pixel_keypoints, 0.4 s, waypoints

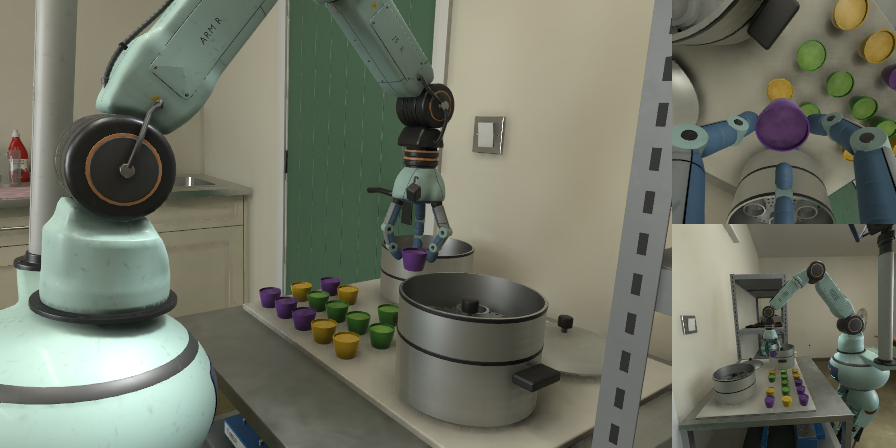R 141 47 923, -4 98 19, -71 -16 68, 54, tips 0 -34 147, 25 16 148, -36 20 147. Base. Camera 394, 3 -98 -19

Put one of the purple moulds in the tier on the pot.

R620410402630526406599516402t500503500i498496499m499500500 B500500500
